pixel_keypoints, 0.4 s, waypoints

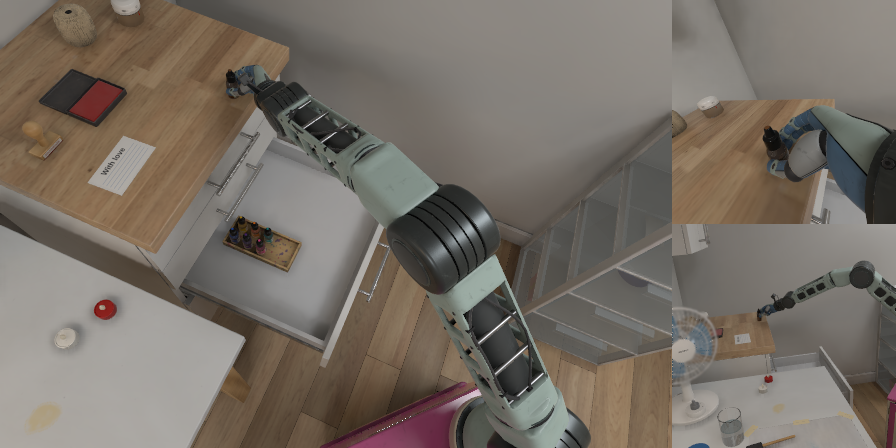R -227 -310 951, -84 2 53, 26 -85 45, 21, tips 13 21 104, 20 55 105, 5 55 105, -8 34 53, -18 33 49. Camera 1631, 9 -45 -89

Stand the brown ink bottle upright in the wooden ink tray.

R442264472398287477402275470t502515496i499492498m500492498r500500498l500500497
